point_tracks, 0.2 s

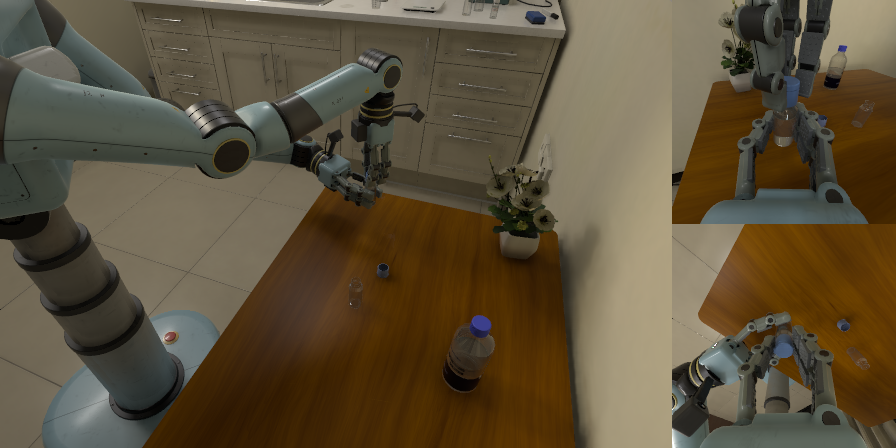R 80 -103 837, 1 75 66, 39 60 -70, 23. L 86 -63 862, 75 52 -41, -66 49 -57, 22. Camera 617, -1 -76 -65
0: (374.4, 126.0, 0.758)
1: (366.7, 171.2, 0.852)
2: (375.8, 181.4, 0.822)
10: (333.6, 170.5, 0.911)
11: (367.4, 199.4, 0.850)
12: (378.5, 191.1, 0.874)

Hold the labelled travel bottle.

0: (373.9, 125.9, 0.758)
1: (368.2, 173.8, 0.844)
2: (372.4, 178.5, 0.830)
10: (334.0, 170.5, 0.911)
11: (370.8, 197.3, 0.856)
12: (376.1, 193.3, 0.868)
